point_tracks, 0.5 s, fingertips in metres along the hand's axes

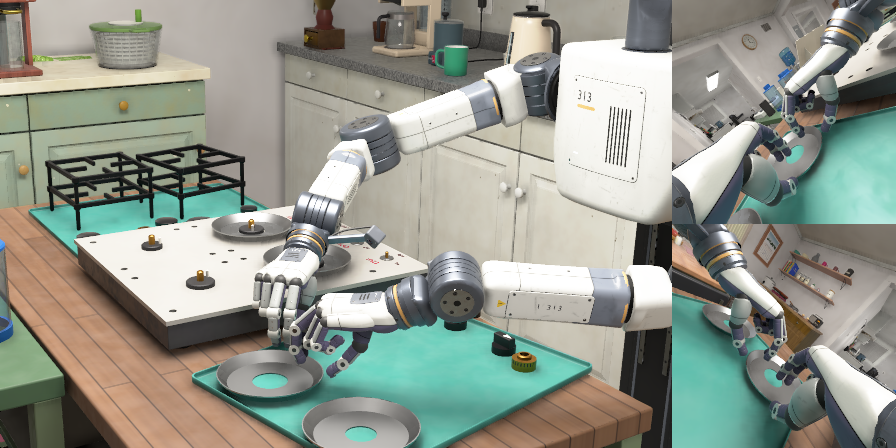R -68 163 1440, -13 98 -15, -29 -18 -94, 30, tips 15 24 124, 24 69 126, 6 69 125, -10 41 66, -21 39 60. L -24 185 1370, -45 82 35, 88 48 1, 30, tips 15 -24 124, 23 -69 125, 6 -69 125, -10 -40 66, -22 -39 59. Base. Camera 628, 1 -95 -30
0: (298.2, 254.3, 1.458)
1: (293.0, 338.1, 1.464)
2: (281.3, 335.6, 1.416)
3 thumb: (0.015, 0.024, 0.124)
4 index: (0.024, 0.069, 0.126)
5 middle: (0.006, 0.069, 0.125)
6 ring: (-0.010, 0.041, 0.066)
7 little: (-0.021, 0.039, 0.060)
10: (357.8, 288.5, 1.327)
11: (333.7, 367.5, 1.370)
12: (301.4, 350.0, 1.370)
13 thumb: (0.015, -0.024, 0.124)
14 index: (0.023, -0.069, 0.125)
15 middle: (0.006, -0.069, 0.125)
16 ring: (-0.010, -0.040, 0.066)
17 little: (-0.022, -0.039, 0.059)
base: (0.000, 0.000, 0.000)

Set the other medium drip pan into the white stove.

0: (298.7, 256.2, 1.459)
1: (293.1, 340.0, 1.465)
2: (281.3, 337.4, 1.418)
5 middle: (0.005, 0.069, 0.125)
10: (358.0, 291.2, 1.329)
11: (333.9, 370.1, 1.371)
12: (301.5, 352.7, 1.370)
17 little: (-0.021, -0.039, 0.060)
